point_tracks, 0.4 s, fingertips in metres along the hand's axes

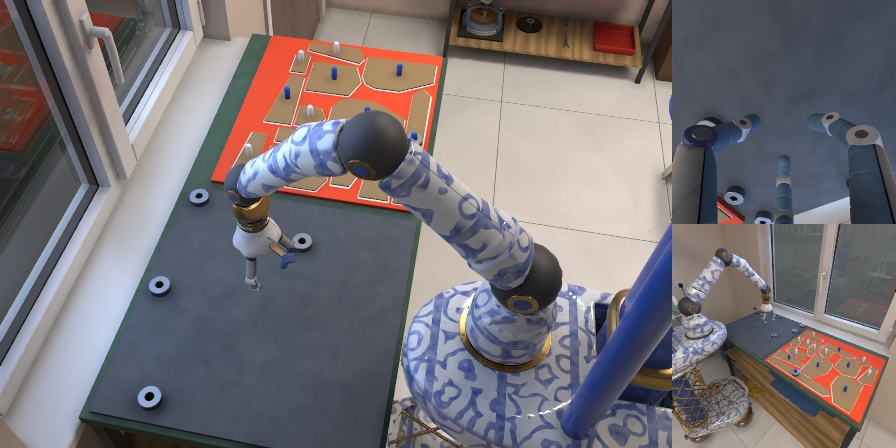R -146 89 1404, 4 63 78, -96 24 -14, 60, tips 0 -38 146, 33 19 146, -33 19 146. Base. Camera 1233, 0 -62 -78
0: (254.8, 230.3, 1.310)
1: (282.1, 262.3, 1.409)
2: (243.2, 272.1, 1.398)
3 thumb: (0.000, -0.038, 0.146)
4 index: (0.033, 0.019, 0.146)
5 middle: (-0.033, 0.019, 0.146)
base: (0.000, 0.000, 0.000)

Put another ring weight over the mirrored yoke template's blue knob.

0: (208.5, 273.5, 1.251)
1: (239.4, 305.1, 1.348)
2: (197.8, 313.0, 1.339)
5 middle: (-0.032, 0.018, 0.146)
